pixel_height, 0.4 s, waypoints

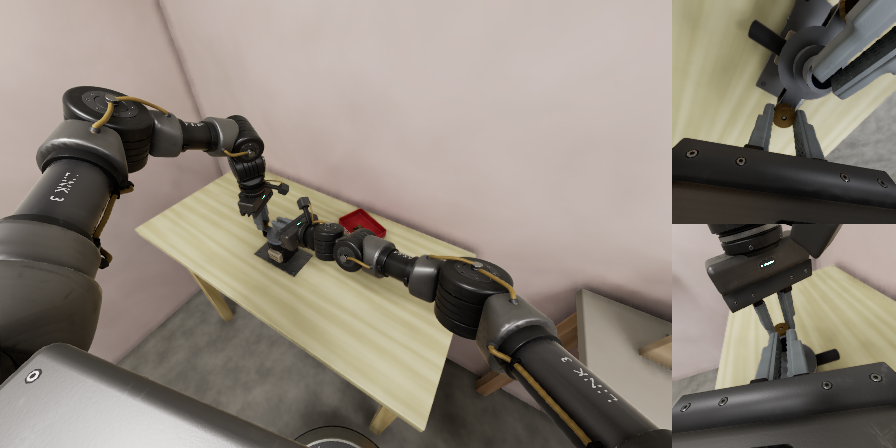R -167 517 524, -73 31 61, 65 0 76, 9. L -227 554 563, 0 100 0, -26 0 -97, 25. Base. Camera 677, 0 71 71, 100 0 0

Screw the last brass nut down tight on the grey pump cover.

R278223156499500499501 L262222121500556500490 B500500500
